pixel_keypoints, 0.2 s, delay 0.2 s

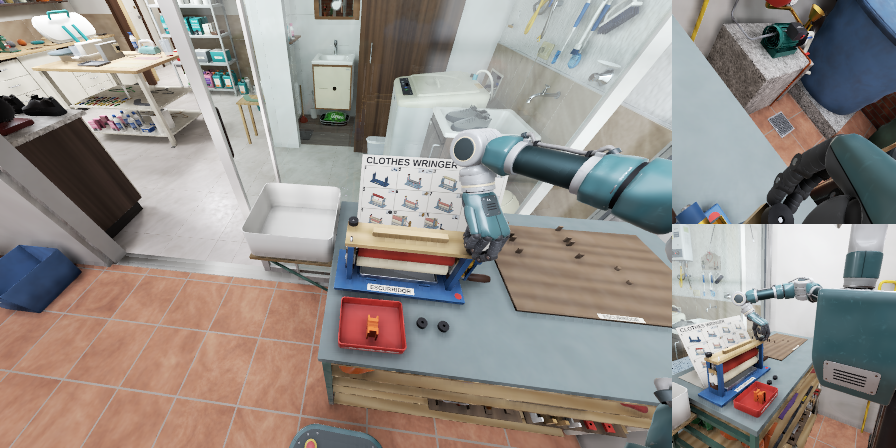R 317 54 535, 0 69 73, 25 70 -66, 21, tips 14 28 124, 24 63 126, 7 65 126, -10 40 66, -21 39 59. Base. Camera 623, 0 -69 -72

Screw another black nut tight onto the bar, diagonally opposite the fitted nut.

R663476501636528489636538513t503518495i498493497m499492497r500500497l501500497 B500500500
